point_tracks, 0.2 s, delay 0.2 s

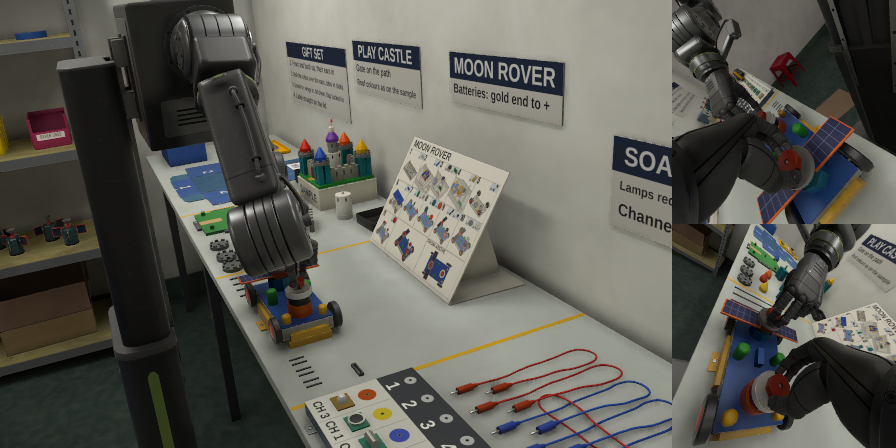R -78 109 1254, 9 94 34, 15 -35 92, 24, tips 11 19 104, 20 56 105, 5 56 105, -8 34 50, -18 33 45. L -130 72 1371, 9 93 35, -20 -33 92, 23, tips 13 -20 104, 19 -56 104, 5 -56 105, -8 -33 50, -17 -33 45. Base. Camera 1451, -9 -93 -35
0: (288.6, 221.4, 1.213)
1: (293.0, 283.2, 1.234)
2: (297.6, 273.6, 1.275)
3: (0.011, 0.019, 0.104)
4: (0.020, 0.056, 0.105)
5: (0.005, 0.056, 0.105)
6: (-0.008, 0.034, 0.050)
7: (-0.018, 0.033, 0.045)
10: (267.6, 203.8, 1.329)
11: (273.8, 252.5, 1.391)
12: (276.1, 260.0, 1.351)
13: (0.013, -0.020, 0.104)
14: (0.019, -0.056, 0.104)
15: (0.005, -0.056, 0.105)
16: (-0.008, -0.033, 0.050)
17: (-0.017, -0.033, 0.045)
base: (0.000, 0.000, 0.000)

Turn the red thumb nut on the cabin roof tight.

0: (288.3, 221.5, 1.211)
1: (289.0, 280.4, 1.246)
2: (301.7, 276.1, 1.259)
3: (0.016, 0.038, 0.099)
4: (0.018, 0.047, 0.102)
5: (0.005, 0.049, 0.102)
6: (-0.008, 0.035, 0.047)
7: (-0.018, 0.034, 0.044)
10: (268.9, 203.0, 1.331)
11: (280.5, 253.0, 1.383)
12: (271.3, 257.7, 1.363)
13: (0.013, -0.039, 0.099)
14: (0.019, -0.051, 0.103)
15: (0.005, -0.050, 0.103)
16: (-0.009, -0.034, 0.048)
17: (-0.018, -0.034, 0.043)
